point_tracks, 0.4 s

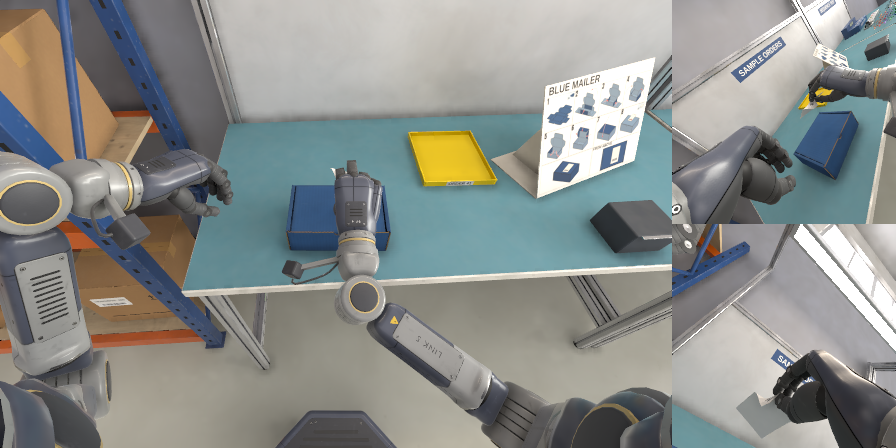R 19 -87 566, 0 -50 87, 0 -87 -50, 0, tips 14 43 123, 23 52 125, 6 52 124, -10 43 55, -22 42 51. L -195 -34 493, 18 39 90, -55 80 -24, 10, tips 15 -34 125, 21 -59 125, 4 -60 125, -12 -60 122, -28 -62 109. Base. Head 0 52. Camera 1535, 0 -62 -79
0: (346.9, 205.4, 0.462)
1: (344.9, 182.3, 0.571)
2: (345.0, 172.3, 0.561)
3: (0.014, 0.043, 0.123)
4: (0.023, 0.052, 0.125)
5: (0.006, 0.052, 0.124)
6: (-0.010, 0.043, 0.055)
7: (-0.022, 0.042, 0.051)
10: (167.4, 160.6, 0.385)
11: (211.2, 209.8, 0.489)
12: (222.9, 195.4, 0.497)
13: (0.015, -0.034, 0.125)
14: (0.021, -0.059, 0.125)
15: (0.004, -0.060, 0.125)
16: (-0.012, -0.060, 0.122)
17: (-0.028, -0.062, 0.109)
base: (0.000, 0.000, 0.000)
head: (0.003, 0.903)

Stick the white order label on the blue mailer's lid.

0: (350.0, 206.9, 0.473)
1: (347.4, 183.9, 0.582)
2: (347.6, 174.2, 0.572)
3: (0.017, 0.051, 0.120)
4: (0.022, 0.046, 0.122)
5: (0.005, 0.049, 0.122)
10: (169.2, 160.4, 0.384)
11: (212.7, 209.6, 0.489)
12: (224.2, 195.4, 0.496)
13: (0.015, -0.035, 0.125)
14: (0.021, -0.060, 0.126)
15: (0.004, -0.061, 0.125)
17: (-0.028, -0.062, 0.110)
